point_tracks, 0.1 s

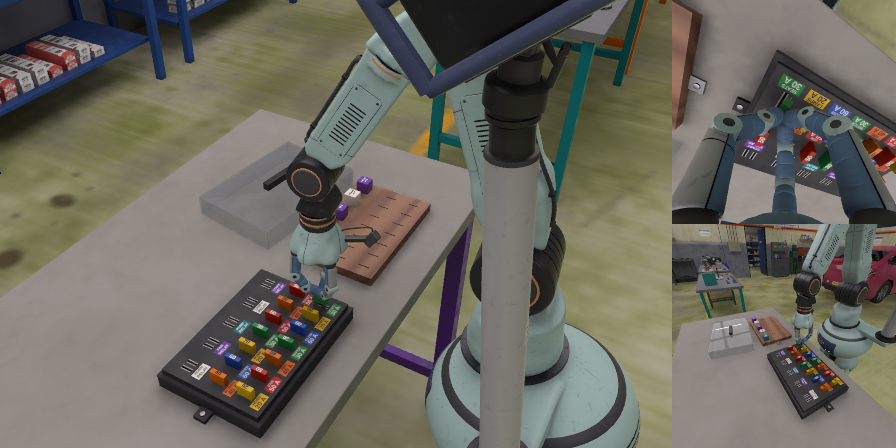R -27 115 1186, 1 79 62, -50 54 -68, 0, tips 0 -9 144, 5 5 142, -5 4 142. Base. Camera 904, 0 -79 -62
0: (317.4, 235.5, 1.112)
1: (322.4, 285.2, 1.193)
2: (316.5, 292.1, 1.179)
3: (0.000, -0.009, 0.144)
4: (0.005, 0.005, 0.142)
5: (-0.005, 0.004, 0.142)
base: (0.000, 0.000, 0.000)

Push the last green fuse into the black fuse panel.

0: (317.5, 237.4, 1.115)
1: (326.8, 281.8, 1.205)
2: (312.0, 299.0, 1.172)
3: (0.000, 0.017, 0.124)
4: (-0.023, -0.014, 0.114)
5: (0.022, -0.013, 0.115)
